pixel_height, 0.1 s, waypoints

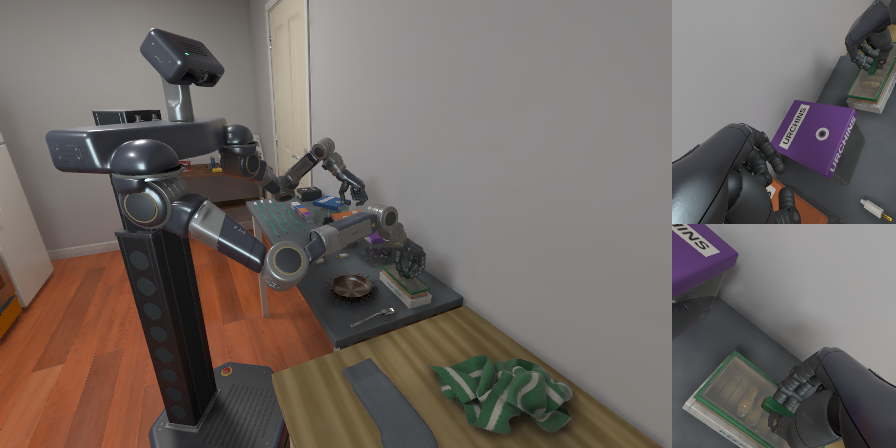R 220 493 828, 0 100 -1, 90 0 44, 7, tips 16 35 124, 21 58 125, 4 57 126, -13 51 122, -28 53 109. L 67 367 1088, 0 100 0, -99 0 14, 6, tips 17 -32 106, 18 -63 108, 6 -43 74, -10 -40 66, -21 -39 59. Base. Camera 559, 0 37 93, 100 -1 0

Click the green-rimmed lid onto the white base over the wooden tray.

R404272064500500500493t501511496i500494498m499496499r500500500l500500500 L352205193500500500501t500500501i500500500m500500500r500500500l501501499 B500500500
